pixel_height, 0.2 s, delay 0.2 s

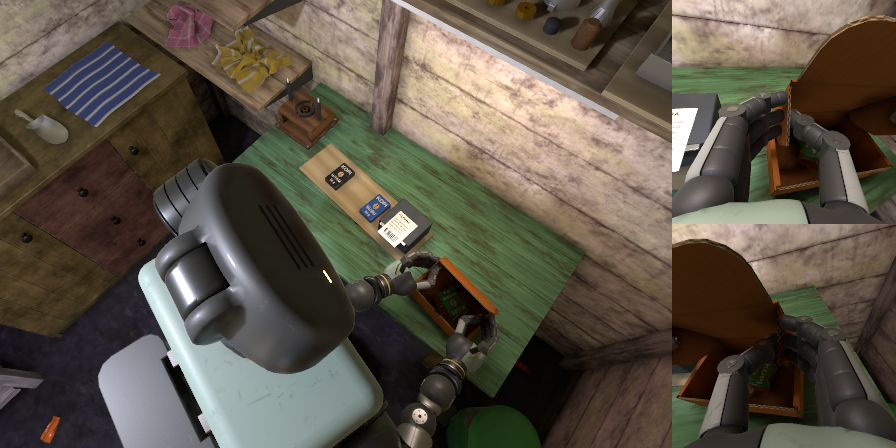R 359 1064 213, 63 27 73, 73 12 -68, 0, tips 0 -11 145, 23 4 146, 0 5 146, -23 5 146. L 244 1065 363, 87 27 41, 45 -11 -88, 0, tips 0 10 145, 23 -5 145, 0 -6 145, -23 -7 146. Base. Camera 1212, -1 91 42, 100 1 0

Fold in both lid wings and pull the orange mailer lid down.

R473327115515496470500t500521489i500490496m500490495r500488495 L424272116526503477500t500480489i500505498m500509497r500511495 B500500500
